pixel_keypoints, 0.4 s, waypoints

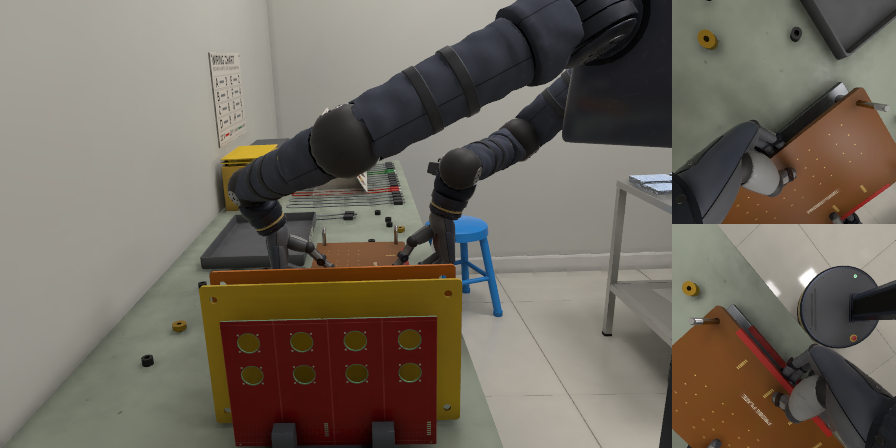R 128 87 1038, -78 61 13, 60 69 40, 7, tips 16 33 123, 22 57 125, 6 54 126, -14 54 121, -26 51 108. L -23 93 1045, 90 40 15, 42 -82 -39, 6, tips 16 -33 124, 25 -56 125, 4 -52 125, -12 -52 122, -27 -56 109. Base. Camera 448, -5 -96 -29

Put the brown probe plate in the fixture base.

R616508499560558498571576501t500495500i500504500m503504500r500505500l500505501 L432534501493562500485582503t499504499i496494500m499494500r500495500l499495500 B500500500
